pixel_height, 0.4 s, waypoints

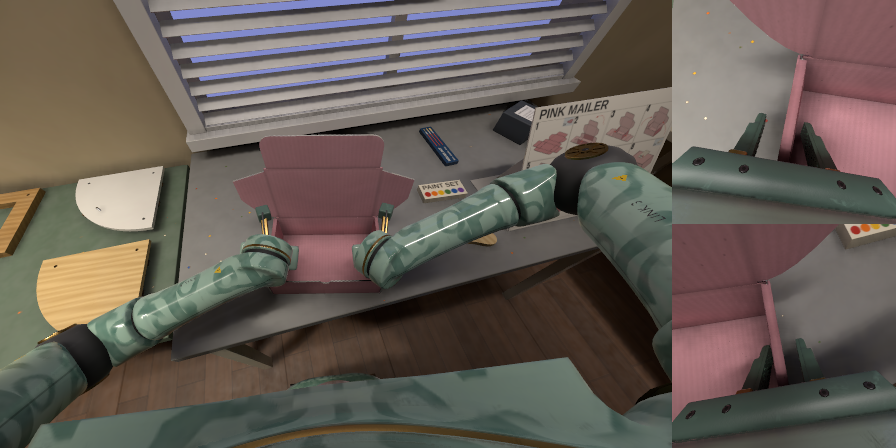R 105 532 282, 14 84 52, 98 -18 2, 33. L -152 533 278, -19 84 51, 98 22 2, 49. Base. Head -6 56. Camera 563, 0 83 56, 100 0 0

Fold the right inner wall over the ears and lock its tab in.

R376249032504501520481 L272253022500500500500 B500500500
